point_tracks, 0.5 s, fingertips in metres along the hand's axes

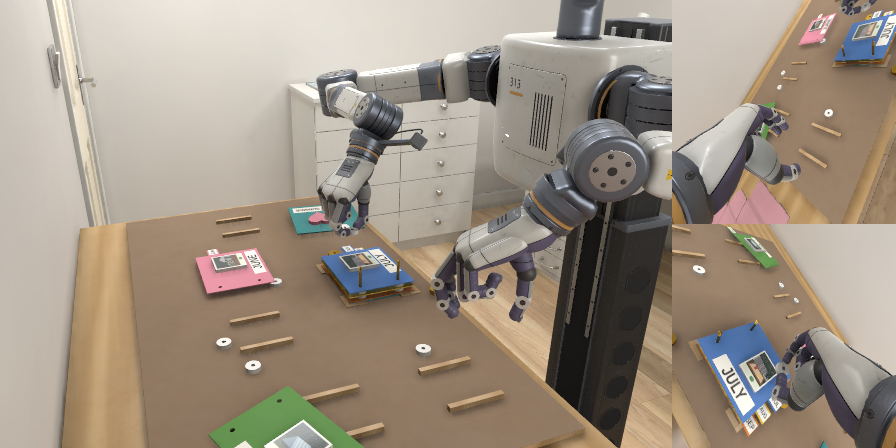R 25 19 1079, 2 92 38, -64 31 -70, 8, tips 18 29 106, 19 60 108, 6 44 65, -10 42 58, -22 41 53. L 179 100 716, 2 92 38, 97 8 -23, 58, tips 15 -10 124, 23 -83 125, 6 -83 125, -10 -40 66, -21 -39 60. Base. Camera 518, -2 -92 -39
0: (348.0, 170.5, 1.033)
1: (353.5, 231.2, 1.089)
2: (343.7, 236.2, 1.069)
3 thumb: (0.018, 0.029, 0.106)
4 index: (0.019, 0.060, 0.108)
5 middle: (0.006, 0.044, 0.065)
6 ring: (-0.010, 0.042, 0.058)
7 little: (-0.022, 0.041, 0.053)
10: (491.5, 213.8, 0.670)
11: (516.9, 309.8, 0.707)
12: (450.5, 302.7, 0.726)
13 thumb: (0.015, -0.010, 0.124)
14 index: (0.023, -0.083, 0.125)
15 middle: (0.006, -0.083, 0.125)
16 ring: (-0.010, -0.040, 0.066)
17 little: (-0.021, -0.039, 0.060)
base: (0.000, 0.000, 0.000)

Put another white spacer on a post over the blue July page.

0: (394.4, 183.3, 0.966)
1: (397.2, 247.7, 1.020)
2: (388.9, 252.6, 1.003)
3 thumb: (0.017, 0.030, 0.106)
4 index: (0.019, 0.056, 0.107)
5 middle: (0.006, 0.044, 0.064)
6 ring: (-0.010, 0.041, 0.058)
7 little: (-0.021, 0.041, 0.053)
10: (491.7, 213.8, 0.670)
11: (517.1, 309.9, 0.707)
12: (450.5, 302.6, 0.726)
15 middle: (0.006, -0.084, 0.125)
17 little: (-0.021, -0.039, 0.059)
